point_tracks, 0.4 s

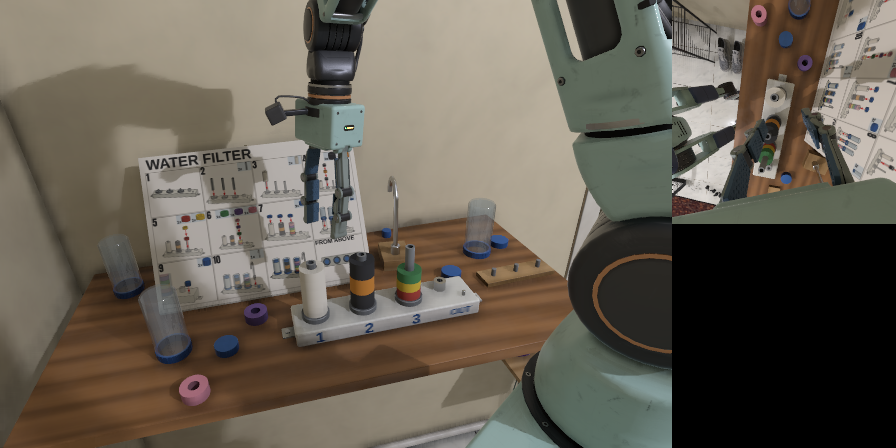R -18 -11 676, -5 92 39, -62 -33 71, 62. Base. Camera 1367, -5 -88 -47
0: (326.6, 142.9, 0.629)
1: (339.5, 225.0, 0.647)
2: (309.2, 208.7, 0.705)
base: (0.000, 0.000, 0.000)

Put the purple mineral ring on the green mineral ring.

0: (262.6, 168.0, 0.640)
1: (282.0, 246.4, 0.664)
2: (256.0, 228.8, 0.721)
